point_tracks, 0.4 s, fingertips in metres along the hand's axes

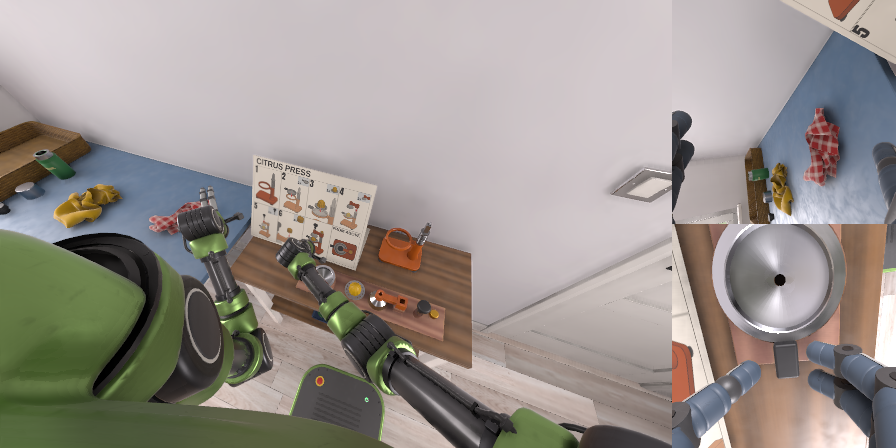R -113 175 909, 0 61 79, -34 74 -58, 33, tips 0 -26 145, 12 25 147, -12 25 147. L -405 -48 761, -39 -46 80, 14 82 55, 126, tips 0 75 145, 12 -74 147, -12 -74 147. Base. Camera 911, 0 -61 -79
0: (303.9, 250.7, 0.814)
1: (309.8, 260.5, 0.924)
2: (304.3, 271.7, 0.893)
3 thumb: (0.000, -0.026, 0.145)
4 index: (0.012, 0.025, 0.147)
5 middle: (-0.012, 0.025, 0.147)
10: (214.1, 225.7, 0.665)
11: (224.4, 226.5, 0.801)
12: (205.8, 189.5, 0.721)
13 thumb: (0.000, 0.075, 0.145)
14 index: (0.012, -0.074, 0.147)
15 middle: (-0.012, -0.074, 0.147)
base: (0.000, 0.000, 0.000)

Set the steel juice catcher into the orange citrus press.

0: (302.7, 254.4, 0.838)
1: (308.6, 263.5, 0.948)
2: (303.2, 274.6, 0.917)
3 thumb: (0.000, -0.025, 0.146)
